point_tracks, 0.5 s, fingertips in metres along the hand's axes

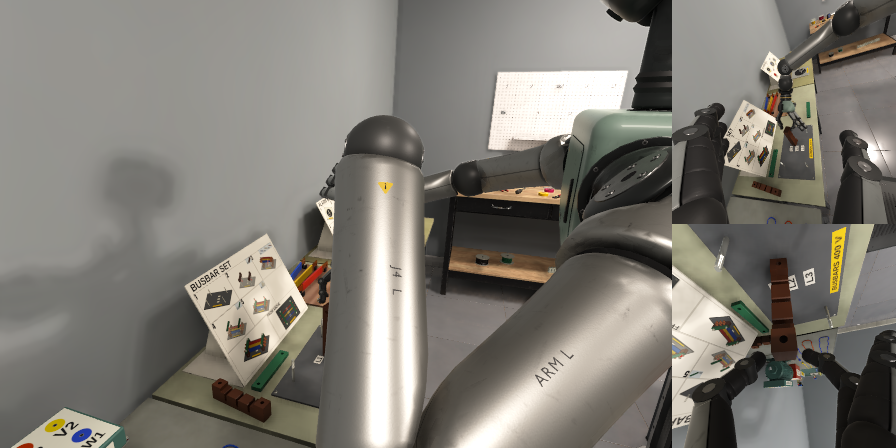R -11 215 1079, -38 88 -30, 82 17 -54, 41, tips 0 -30 145, 23 100 131, 0 29 147, -23 101 131. L 56 -39 668, 4 7 100, 88 47 -7, 126, tips 0 76 145, 23 -74 147, 0 -74 147, -23 -74 147. Base. Camera 1548, 1 -95 -31
0: (347.1, 261.1, 1.115)
1: (322.3, 297.1, 1.095)
2: (340.3, 303.2, 1.062)
3 thumb: (0.000, -0.030, 0.145)
4 index: (0.023, 0.100, 0.131)
5 middle: (0.000, 0.029, 0.147)
6 ring: (-0.023, 0.101, 0.131)
10: (370.9, 189.3, 0.548)
11: (405.2, 220.2, 0.662)
12: (330.1, 180.7, 0.673)
13 thumb: (0.000, 0.076, 0.145)
14 index: (0.023, -0.074, 0.147)
15 middle: (0.000, -0.074, 0.147)
16 ring: (-0.023, -0.074, 0.147)
base: (0.000, 0.000, 0.000)

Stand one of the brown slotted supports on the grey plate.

0: (347.0, 281.9, 1.133)
1: (322.4, 317.5, 1.115)
2: (340.1, 324.4, 1.081)
3 thumb: (0.000, -0.030, 0.144)
4 index: (0.023, 0.104, 0.128)
5 middle: (0.000, 0.029, 0.146)
6 ring: (-0.023, 0.103, 0.128)
10: (370.7, 189.3, 0.548)
11: (405.0, 220.2, 0.663)
12: (329.9, 180.7, 0.673)
